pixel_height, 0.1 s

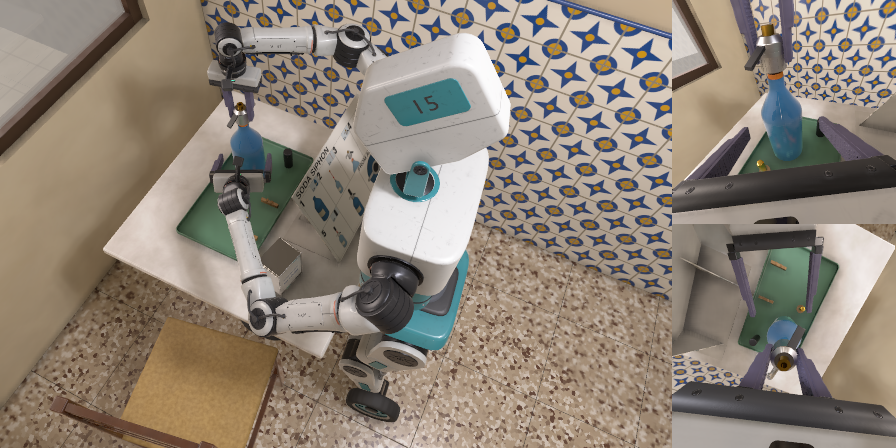R -226 1109 989, 0 100 0, -98 0 19, 43. L -221 1212 912, -2 47 88, 100 -1 3, 128. Base. Camera 1403, 3 87 50, 100 -4 0

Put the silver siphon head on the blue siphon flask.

R241113295500500500490 L244158182500501502500 B500500500
